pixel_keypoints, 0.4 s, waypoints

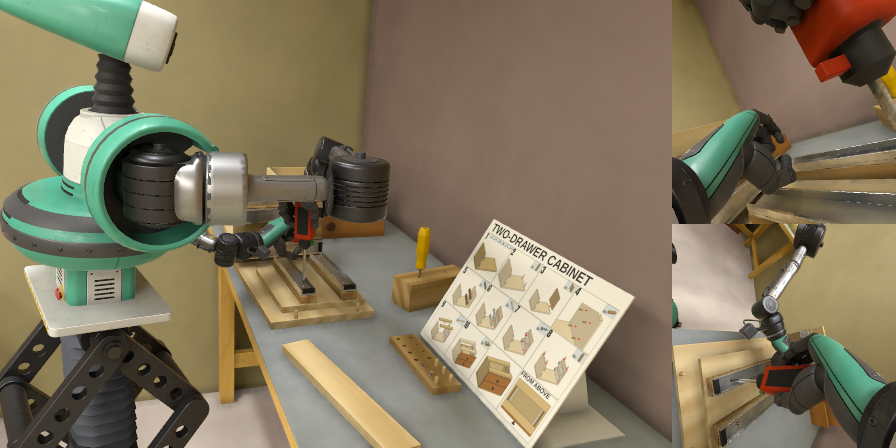R -80 -1 1441, 12 79 60, -88 -19 43, 35, tips 6 16 124, 22 65 124, 6 68 124, -11 72 121, -28 66 109. L -82 55 1618, 63 44 64, -38 89 -24, 10, tips 17 -29 106, 18 -65 108, 7 -44 74, -10 -40 66, -21 -39 60. Base. Camera 646, 5 -95 -30

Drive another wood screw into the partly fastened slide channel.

R453431501471500501457494499t506547483i498477490m499487496r500495499l501499501 L434500500464540499469520500t500501500i500500500m500500500r500500500l500500499 B500500500
